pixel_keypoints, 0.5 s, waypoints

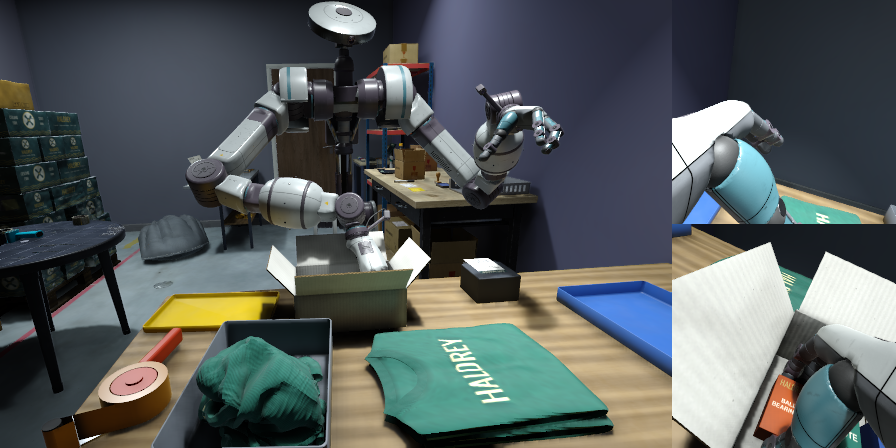R 120 197 968, 21 93 29, 10 27 -96, 67, tips 21 12 153, 30 99 154, 6 100 154. L 405 -172 839, -51 78 -36, -53 5 84, 119, tips 21 13 152, 30 -130 154, 6 -130 154. Base. Camera 473, -3 -97 -26

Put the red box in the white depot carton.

R536549501540597509549625492t500493500i500510500m500512501 L691335500 B500500500
